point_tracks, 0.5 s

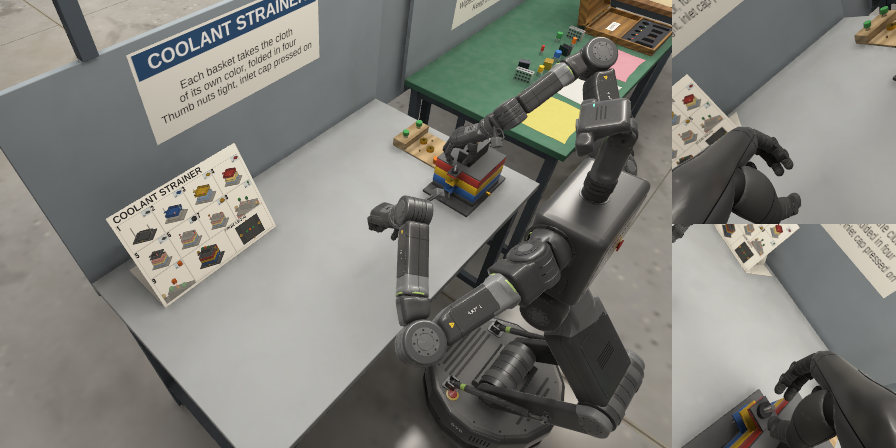R 381 -198 1509, 0 62 78, -95 -24 19, 26, tips 15 27 124, 24 67 125, 6 67 125, -10 40 66, -22 39 59. L 146 21 1348, 7 61 79, 60 60 -52, 28, tips 15 -25 124, 24 -68 125, 6 -69 125, -10 -40 66, -22 -39 59. Base. Camera 1188, 0 -66 -75
0: (465.2, 129.6, 1.415)
1: (464.6, 160.9, 1.505)
2: (449.9, 157.8, 1.514)
3: (0.015, 0.027, 0.124)
4: (0.024, 0.067, 0.125)
5: (0.006, 0.067, 0.125)
6: (-0.010, 0.040, 0.066)
7: (-0.022, 0.039, 0.059)
10: (388.0, 202.7, 1.254)
11: (393.0, 235.8, 1.336)
12: (381.6, 225.4, 1.361)
13: (0.015, -0.025, 0.124)
14: (0.024, -0.068, 0.125)
15: (0.006, -0.069, 0.125)
16: (-0.010, -0.040, 0.066)
17: (-0.022, -0.039, 0.059)
base: (0.000, 0.000, 0.000)

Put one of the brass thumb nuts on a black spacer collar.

0: (455.9, 118.8, 1.418)
1: (456.8, 150.9, 1.507)
2: (440.3, 147.4, 1.517)
3: (0.015, 0.024, 0.124)
4: (0.024, 0.071, 0.125)
5: (0.006, 0.070, 0.125)
6: (-0.010, 0.040, 0.065)
7: (-0.022, 0.040, 0.058)
10: (388.0, 202.6, 1.254)
11: (393.2, 235.9, 1.336)
12: (381.7, 225.3, 1.361)
13: (0.015, -0.026, 0.124)
15: (0.006, -0.068, 0.125)
17: (-0.021, -0.039, 0.059)
